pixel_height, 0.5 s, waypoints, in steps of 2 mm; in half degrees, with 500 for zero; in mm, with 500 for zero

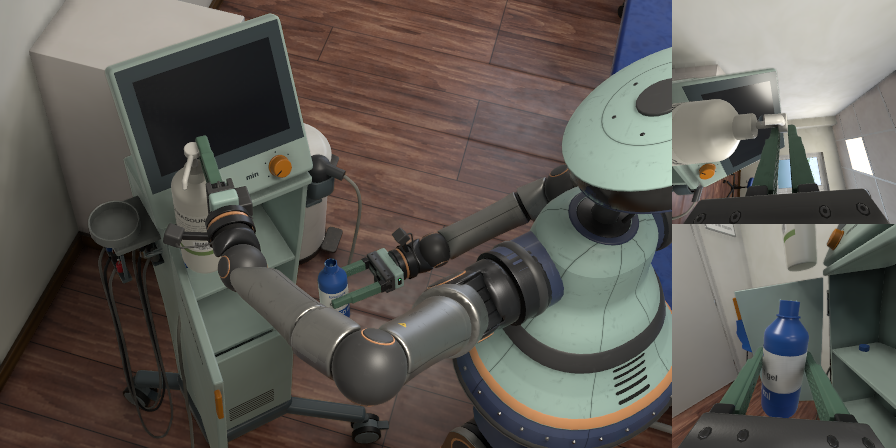R 70 1511 977, -90 4 -43, -42 23 88, 53. L -145 1076 947, -32 -1 95, 0 -100 -1, 11. Camera 2414, 4 80 60, 100 -5 0

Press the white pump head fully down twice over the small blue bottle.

R330290452500500500494 L141159671501500501489
